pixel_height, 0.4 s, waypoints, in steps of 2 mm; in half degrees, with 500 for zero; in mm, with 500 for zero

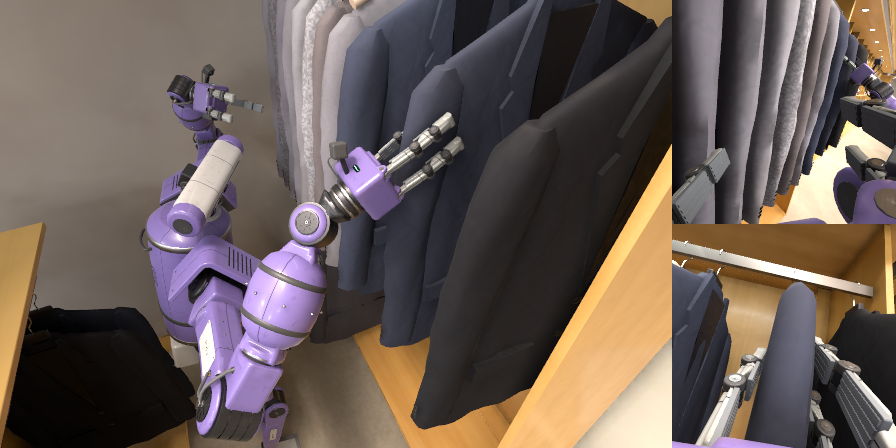R 144 320 577, 81 -50 32, 37 1 -93, 46. L -270 508 1079, 89 7 -46, -39 -42 -82, 128. Camera 2100, -3 66 75, 100 4 0

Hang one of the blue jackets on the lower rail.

R444109907502500493491 L248108796
